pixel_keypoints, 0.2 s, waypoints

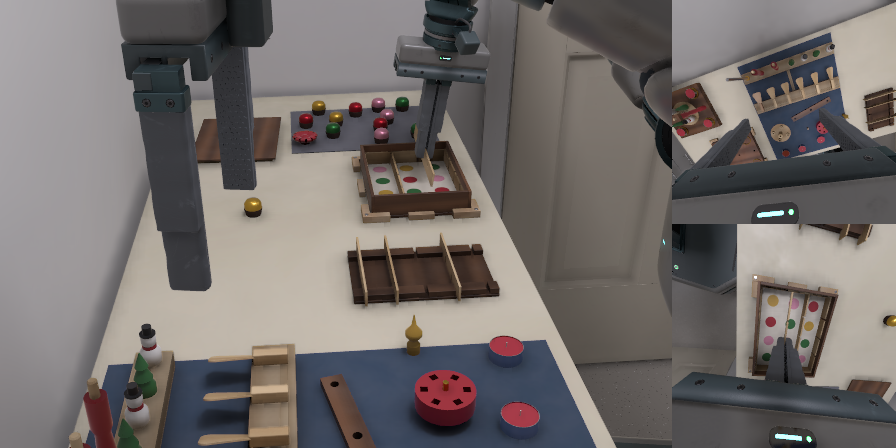R 135 -116 1248, -12 86 50, -99 -7 -11, 2. L -81 -5 558, 3 88 48, 12 -48 87, 128. Base. Camera 563, -3 -88 -48

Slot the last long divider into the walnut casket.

R602276499593387499582386499 L362230500404419500351572500 B500500500
